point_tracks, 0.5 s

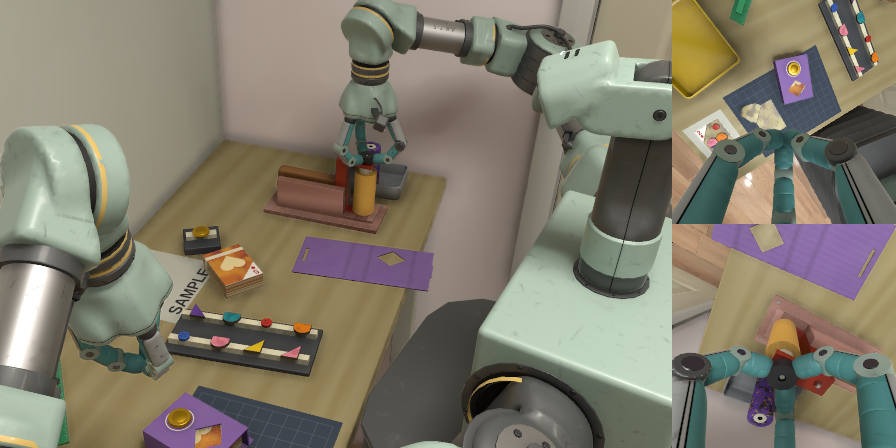R 50 -106 1273, -2 83 56, -94 -21 27, 18, tips 0 -19 132, 15 8 132, -13 9 131. L -181 126 710, 5 66 75, 25 -74 63, 0, tips 0 7 146, 6 -5 147, -7 -4 147. Base. Camera 744, 2 -83 -56
0: (367.9, 94.5, 1.206)
1: (375.3, 162.3, 1.267)
2: (353.7, 158.0, 1.278)
3: (0.000, -0.019, 0.132)
4: (0.015, 0.008, 0.132)
5: (-0.013, 0.009, 0.131)
10: (108.2, 280.1, 0.620)
11: (147.3, 347.7, 0.717)
12: (138.5, 365.7, 0.704)
13: (0.000, 0.007, 0.146)
14: (0.006, -0.005, 0.147)
15: (-0.007, -0.004, 0.147)
base: (0.000, 0.000, 0.000)

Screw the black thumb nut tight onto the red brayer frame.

0: (368.0, 93.7, 1.205)
1: (378.1, 158.2, 1.276)
2: (351.0, 160.6, 1.267)
3: (0.000, -0.024, 0.132)
4: (0.019, 0.010, 0.132)
5: (-0.017, 0.011, 0.132)
10: (108.3, 280.2, 0.620)
11: (147.4, 347.8, 0.716)
12: (138.7, 365.8, 0.704)
13: (0.000, 0.004, 0.144)
14: (0.002, -0.002, 0.144)
15: (-0.003, -0.002, 0.144)
